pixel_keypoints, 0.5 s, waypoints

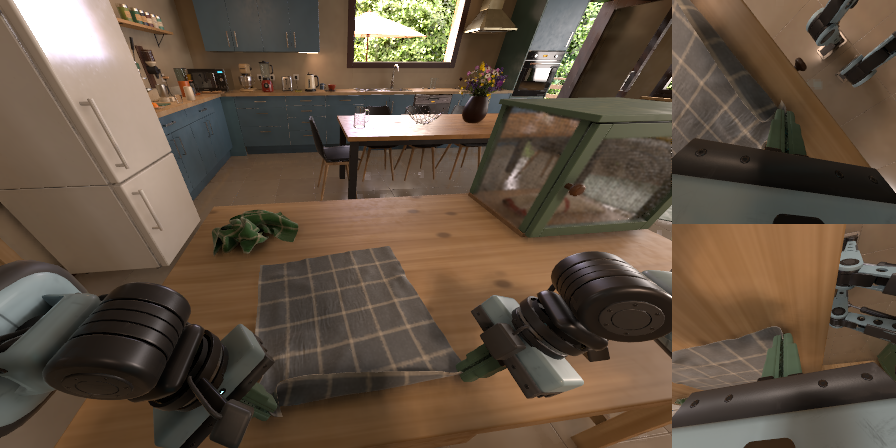R 208 230 352, -39 75 54, 13 62 -77, 2. L -99 251 309, 37 74 56, -68 63 -38, 2. Base. Head -8 35. Camera 1214, 0 -82 -57

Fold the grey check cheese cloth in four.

R696661500625703505635732495 L357734505418786503428775483 B500500500 E500501
